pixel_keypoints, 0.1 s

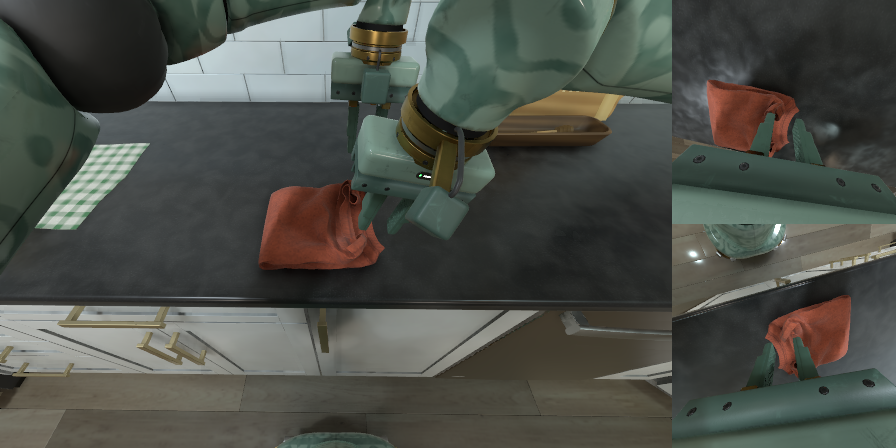R 53 -4 307, -21 52 83, -98 -14 -16, 26. L 44 -128 411, -6 72 69, 100 4 4, 27. Base. Head 0 50. Camera 508, 0 -64 -77

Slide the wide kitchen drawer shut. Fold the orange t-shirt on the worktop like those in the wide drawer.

R590376503561497501521487504 L525249488531381493502379491 B500500500
